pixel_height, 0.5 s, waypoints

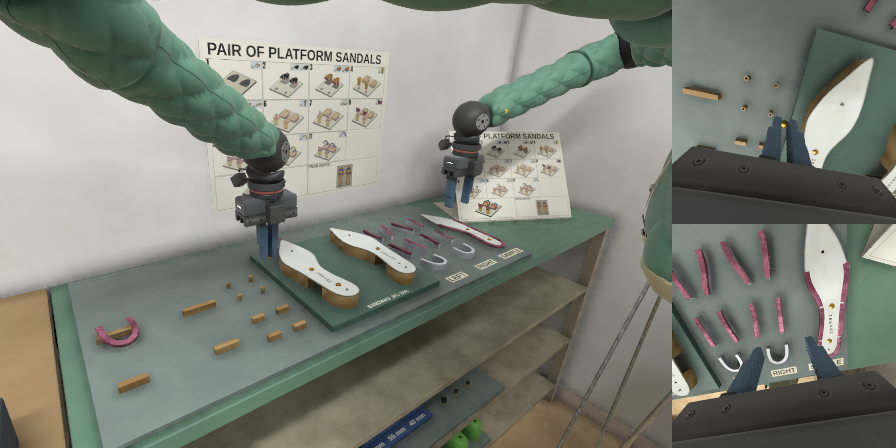R 333 311 970, 0 100 -1, 80 1 61, 58. L -124 350 706, 0 100 1, 80 0 60, 9. Camera 441, 2 37 93, 100 -4 0

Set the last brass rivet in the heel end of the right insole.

R456200131500500500500 L366248091499500500491
